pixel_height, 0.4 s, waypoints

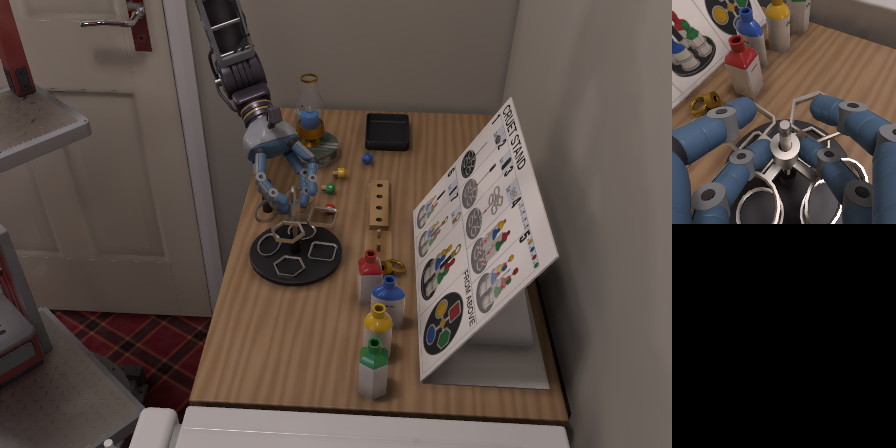R -69 691 937, 40 56 -73, -88 1 -48, 36, tips 18 -26 146, 18 26 147, -18 17 151, -18 -16 150. Base. Camera 827, 0 62 78, 100 0 0

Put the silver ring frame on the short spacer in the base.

R294215094501501501501t500500500i500500500m500482494r500517494 B500500500
